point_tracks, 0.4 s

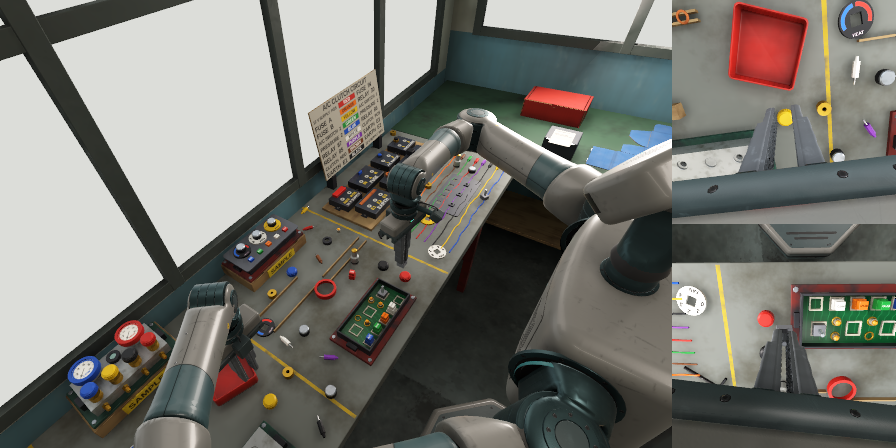R 179 90 1018, 8 72 69, -71 53 -47, 7. L -198 327 835, 7 72 69, 59 -59 55, 20. Camera 907, -7 -72 -69
0: (402.3, 224.4, 0.936)
1: (403.4, 253.3, 1.024)
2: (397.3, 258.8, 1.012)
10: (232.7, 341.7, 0.753)
11: (253.1, 361.6, 0.846)
12: (240.3, 375.9, 0.824)

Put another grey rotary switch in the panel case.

0: (369.5, 260.9, 0.894)
1: (372.4, 288.4, 0.982)
2: (367.3, 293.0, 0.972)
10: (232.6, 341.9, 0.752)
11: (253.0, 361.7, 0.846)
12: (240.1, 376.1, 0.824)
